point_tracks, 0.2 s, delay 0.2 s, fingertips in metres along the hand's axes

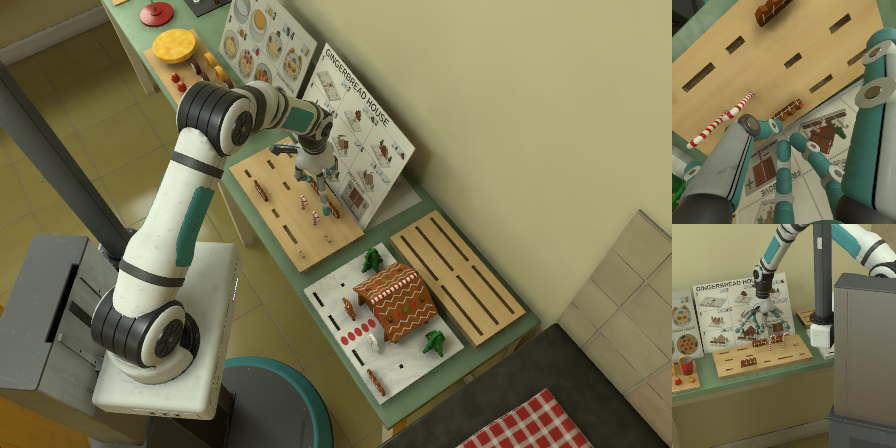R -54 -128 1540, -2 41 91, 84 -49 23, 15, tips 0 -16 147, 112 -36 129, 9 12 146, -9 12 146, -111 -36 131. Base. Camera 1370, -6 -50 -86
0: (313.6, 150.6, 1.431)
1: (308.8, 177.5, 1.536)
2: (320.0, 171.3, 1.544)
3 thumb: (0.000, -0.016, 0.147)
4 index: (0.112, -0.036, 0.129)
5 middle: (0.009, 0.012, 0.146)
6 ring: (-0.009, 0.012, 0.146)
7 little: (-0.111, -0.036, 0.131)
base: (0.000, 0.000, 0.000)

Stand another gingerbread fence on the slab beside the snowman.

0: (313.8, 155.2, 1.466)
1: (309.2, 180.8, 1.572)
2: (320.1, 174.6, 1.580)
3 thumb: (0.000, -0.015, 0.146)
4 index: (0.112, -0.036, 0.130)
7 little: (-0.114, -0.037, 0.128)
